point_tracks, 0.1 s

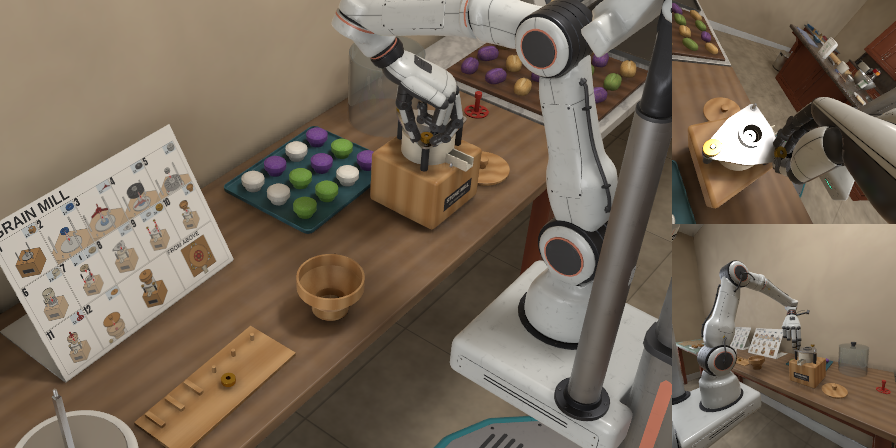R 178 -180 1897, 0 78 63, 100 6 -8, 16, tips 19 47 177, 35 84 179, 8 86 178, -14 57 85, -31 57 77. Base. Camera 1275, 1 -78 -63
0: (428.3, 79.5, 1.822)
1: (415.6, 131.8, 1.899)
2: (434.0, 132.7, 1.896)
3: (0.019, 0.047, 0.177)
4: (0.035, 0.084, 0.179)
5: (0.008, 0.086, 0.178)
6: (-0.014, 0.057, 0.085)
7: (-0.031, 0.057, 0.077)
base: (0.000, 0.000, 0.000)

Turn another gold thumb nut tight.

0: (428.5, 79.0, 1.823)
1: (415.0, 132.5, 1.896)
2: (434.3, 131.5, 1.899)
3: (0.020, 0.045, 0.177)
4: (0.035, 0.086, 0.179)
5: (0.008, 0.086, 0.177)
6: (-0.014, 0.057, 0.086)
7: (-0.030, 0.057, 0.078)
